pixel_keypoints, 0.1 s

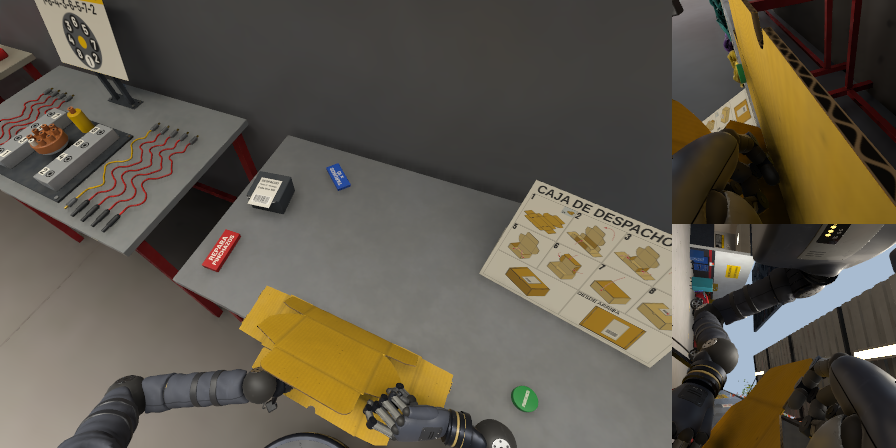R 83 342 669, -62 -40 68, -77 11 -63, 26, tips 16 19 106, 16 75 108, 6 44 74, -10 40 66, -21 39 60. L 8 329 862, 45 -39 80, -88 -35 32, 25, tips 15 -19 106, 16 -75 108, 6 -43 74, -10 -40 66, -21 -39 60. Base. Camera 1702, -8 -55 -83

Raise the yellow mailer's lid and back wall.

R585830505545749502532761508t501500500i500500500m500500500r500500500l500499500 L481740510494680511511693509t508501500i500498502m500500500l500500499 B500500500
